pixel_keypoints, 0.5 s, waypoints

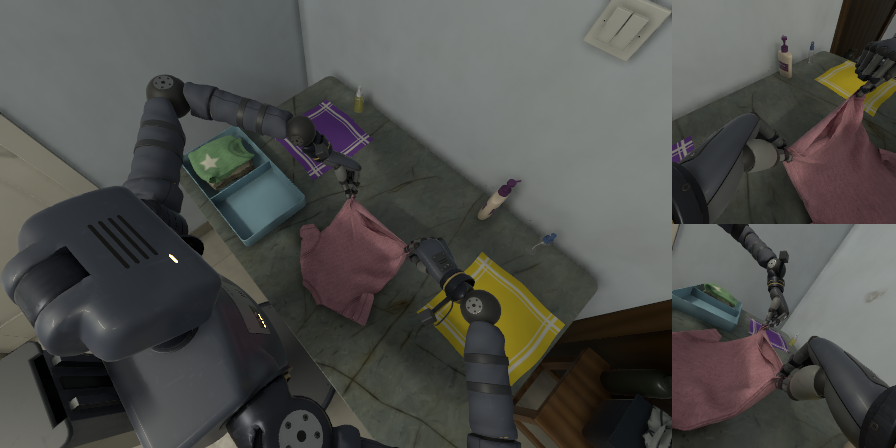R 186 73 769, -26 0 97, -33 -94 -9, 0, tips 13 41 125, 17 53 126, 6 45 62, -10 43 56, -22 41 51. L 37 -83 849, 10 84 54, -93 27 -24, 0, tips 15 -45 125, 16 -58 127, 6 -45 63, -10 -43 56, -22 -42 51. Base. Camera 876, -2 -44 -90

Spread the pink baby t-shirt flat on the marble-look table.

R609536561583535553581526553t508543473i509456471m500500500r500500500l501499501 L523390552521450548527447548t507455473i510547470m500500500r500500499l500500500 B500500500
